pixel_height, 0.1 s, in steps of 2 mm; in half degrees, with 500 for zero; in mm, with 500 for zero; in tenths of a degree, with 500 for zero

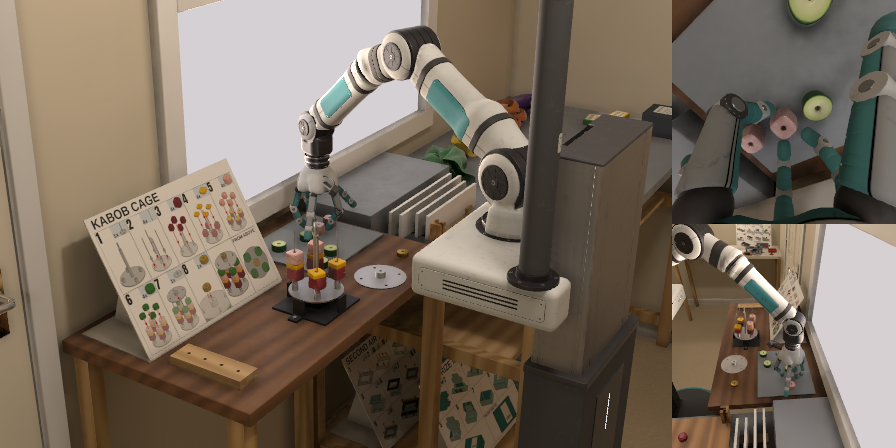R -44 1018 2307, 0 100 0, -87 1 49, 44, tips 0 -30 147, 111 -36 131, 18 24 146, -17 24 146, -113 -37 129. Base. Camera 1918, 0 41 91, 100 0 0

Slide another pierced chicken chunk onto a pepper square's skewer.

R317223447500500500499t500500500i501500499m500500500r500500500l500500500
